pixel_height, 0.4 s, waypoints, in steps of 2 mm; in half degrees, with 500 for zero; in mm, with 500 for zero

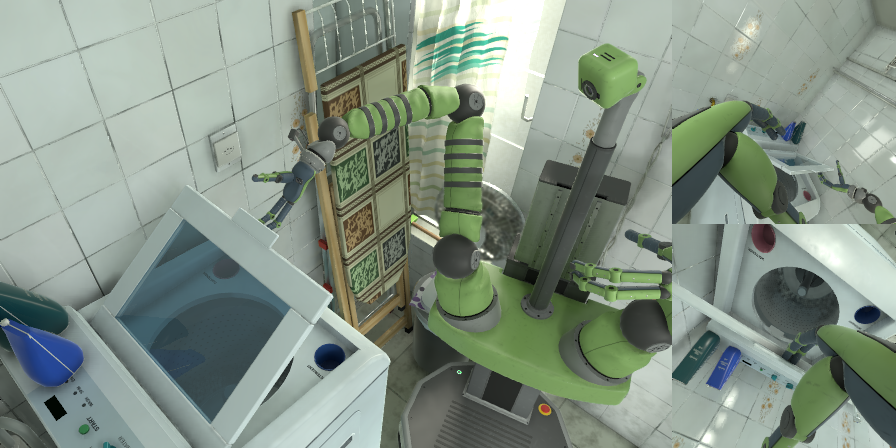R -187 798 909, -69 -11 -71, -8 99 -9, 118, tips 15 -28 141, 23 108 144, 6 109 144. L 391 568 533, -58 35 73, 80 8 60, 118, tips 15 27 141, 23 -110 144, 6 -110 144. Camera 2201, -1 69 72, 100 1 0

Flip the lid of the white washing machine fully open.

R221188748494500506489t500500500i500496501m500496500 L607252816
